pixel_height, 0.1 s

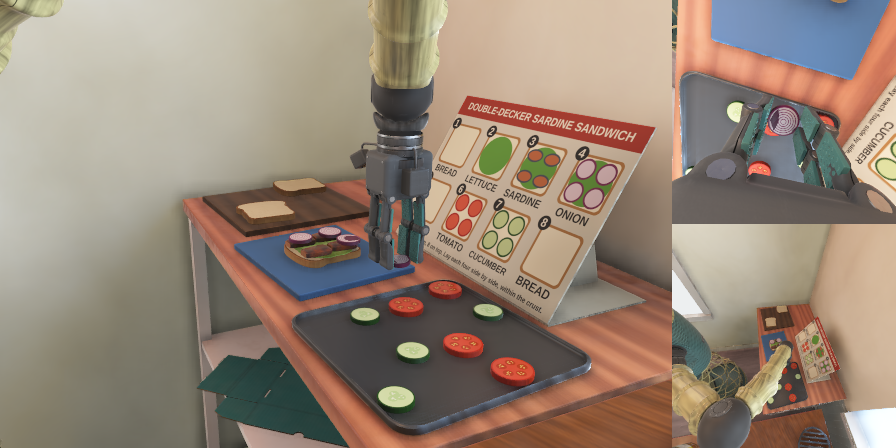R 88 312 819, 0 100 0, 87 0 49, 39. Base. Camera 394, 0 32 95, 100 0 0

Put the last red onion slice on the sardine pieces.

R369240082500502500499 B500500500
